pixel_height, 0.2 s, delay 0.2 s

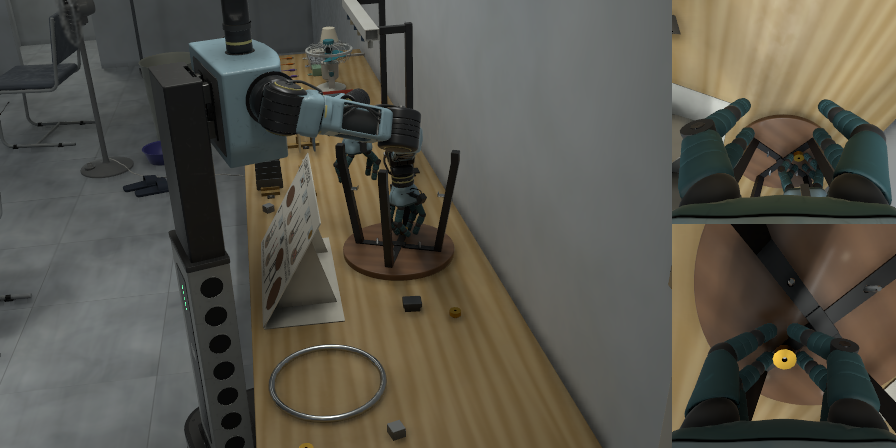R 142 979 1852, 6 99 -8, -84 0 -54, 9, tips 19 -14 130, 19 11 129, -19 20 131, -19 -19 131. L 15 881 2005, 0 100 0, 89 0 46, 70, tips 18 43 131, 19 -43 131, -19 -43 131, -19 43 131. Base. Camera 1025, -2 46 89, 100 5 0

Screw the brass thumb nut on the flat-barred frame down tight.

R402230047500574501491t500509496i500489494m500480492r500520492 L357176144500500500501t500500500i500500500m500500500r500500500 B500500500
